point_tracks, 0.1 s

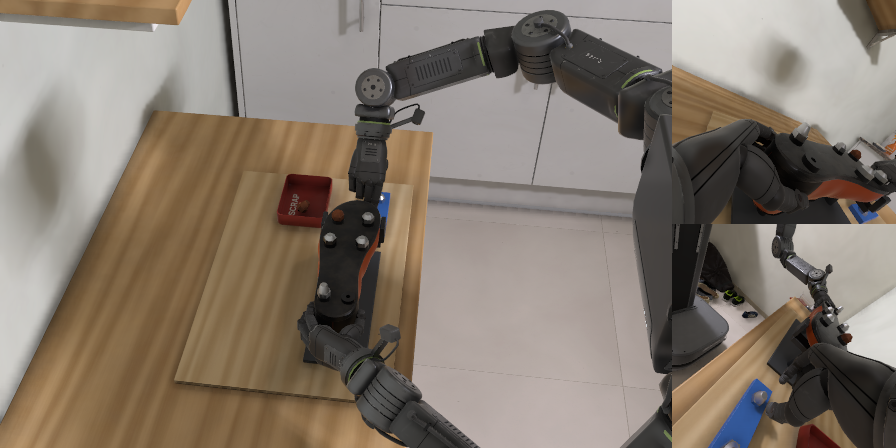R 70 -42 1575, -1 74 67, -14 67 -73, 16, tips 12 19 105, 13 59 106, 5 36 62, -8 34 55, -18 33 50. L 1 136 1336, 14 -46 87, 99 10 -11, 59, tips 12 -5 105, 18 -77 106, 3 -76 106, -11 -74 102, -23 -73 92. Base. Camera 1118, 0 -73 -68
0: (376.4, 147.0, 1.494)
1: (374.5, 193.6, 1.588)
2: (372.5, 206.4, 1.562)
3: (0.012, 0.019, 0.105)
4: (0.013, 0.059, 0.106)
5: (0.005, 0.036, 0.062)
6: (-0.008, 0.034, 0.055)
7: (-0.018, 0.033, 0.050)
10: (324.0, 358.3, 1.231)
11: (361.6, 314.3, 1.332)
12: (310.4, 308.7, 1.341)
13: (0.012, -0.005, 0.105)
14: (0.018, -0.077, 0.106)
15: (0.003, -0.076, 0.106)
16: (-0.011, -0.074, 0.102)
17: (-0.023, -0.073, 0.092)
base: (0.000, 0.000, 0.000)

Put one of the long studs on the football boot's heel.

0: (378.5, 153.8, 1.503)
1: (377.2, 200.1, 1.596)
2: (375.4, 212.8, 1.570)
3: (0.013, 0.019, 0.105)
4: (0.013, 0.058, 0.105)
5: (0.005, 0.037, 0.062)
6: (-0.009, 0.034, 0.055)
10: (324.0, 358.2, 1.232)
11: (356.8, 313.7, 1.333)
12: (315.3, 309.1, 1.340)
13: (0.013, -0.036, 0.100)
14: (0.017, -0.060, 0.106)
15: (0.003, -0.067, 0.105)
16: (-0.010, -0.069, 0.102)
17: (-0.024, -0.074, 0.092)
